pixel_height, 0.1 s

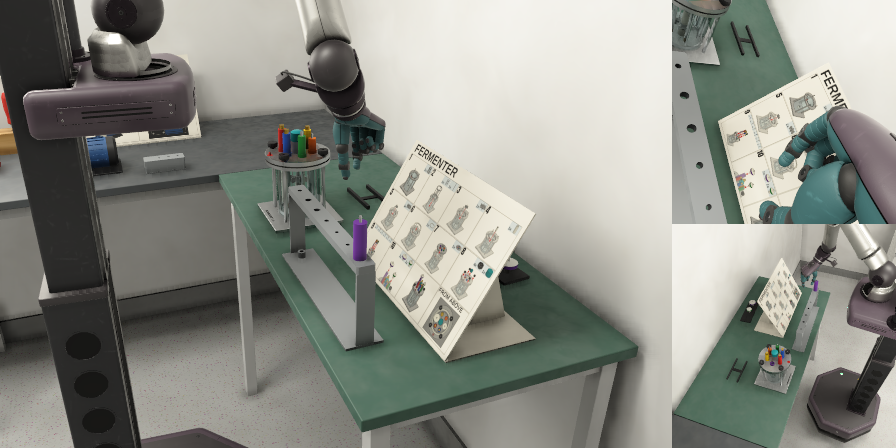R 28 413 1101, 0 100 1, 40 -1 92, 22, tips 15 21 124, 15 72 125, 6 43 74, -9 40 66, -21 39 59. Base. Camera 711, 0 43 90, 100 0 0

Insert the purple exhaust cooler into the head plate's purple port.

R357182298500500500500t500500500i500500500m500500500r500500500l500500500 B500500500
